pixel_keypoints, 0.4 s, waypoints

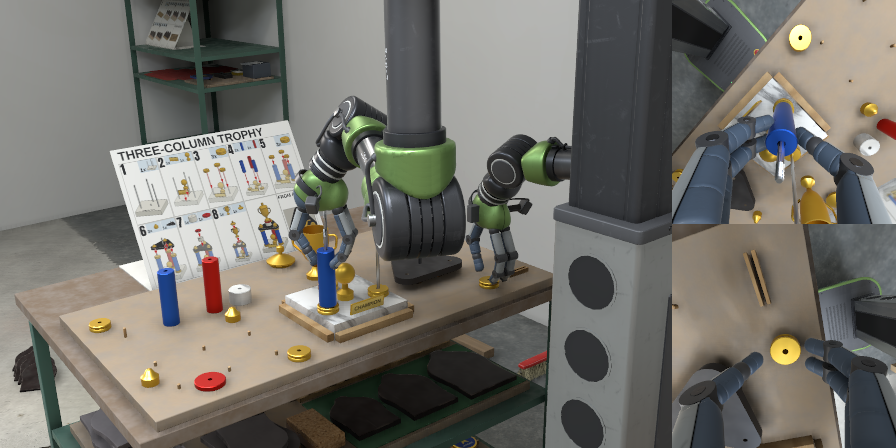R 288 85 1540, 4 95 31, 42 27 -87, 45, tips 0 -32 145, 12 31 146, -12 31 147. L -19 56 1374, 5 95 31, -97 -3 26, 20, tips 0 19 145, 12 -19 146, -12 -18 146. Base. Camera 638, -4 -95 -32

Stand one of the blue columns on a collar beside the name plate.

R652475500640557502662575498t500500500i500500500m500500500 L484445500475547500500549499t500502500i500497500m500497500 B500500500
